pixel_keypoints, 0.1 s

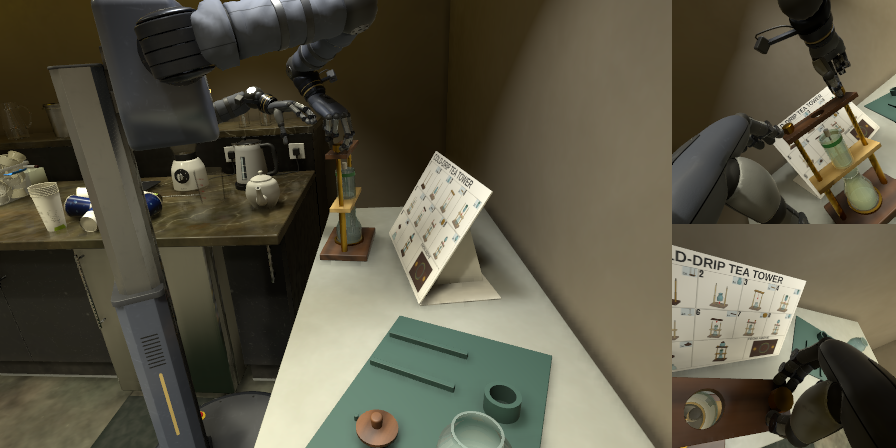R 6 -208 1057, 7 92 38, 74 21 -64, 28, tips 14 24 124, 23 68 125, 5 66 124, -10 43 56, -22 42 51. L -126 -298 1279, 45 89 -8, -71 40 58, 96, tips 15 12 123, 21 -106 124, 4 -106 125, -13 -107 122, -28 -104 102. Camera 1383, -7 -93 -37

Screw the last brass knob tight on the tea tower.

R498311500492381496511381504t501499500i500501500m500502501r500497505l501498505 L444312500
